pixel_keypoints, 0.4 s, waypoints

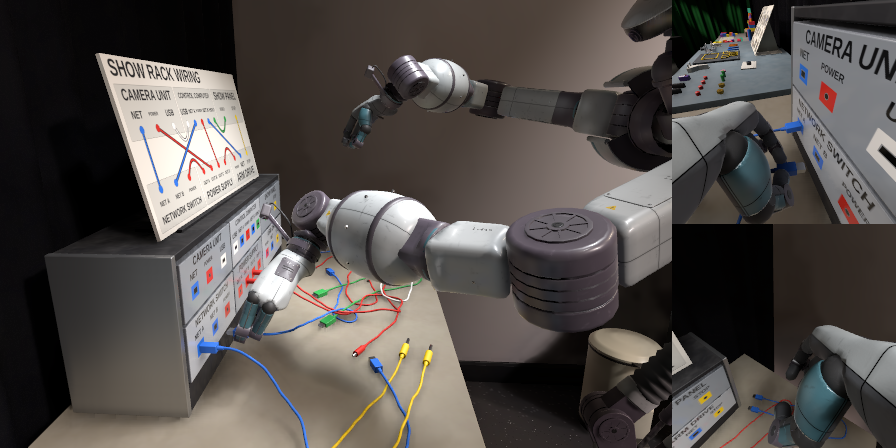R 35 -215 1301, -45 89 11, -27 -25 93, 21, tips 24 29 134, 25 87 135, 9 54 92. L -162 197 817, -47 84 28, 9 -27 96, 1, tips 22 -42 133, 27 -71 137, 9 -56 78. Base. Camera 1275, -1 -96 -26

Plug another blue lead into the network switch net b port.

R531327500513386496508384503t500500501m500499501 L435585502408662499405669505t504482491i503518489m500500498 B500500500
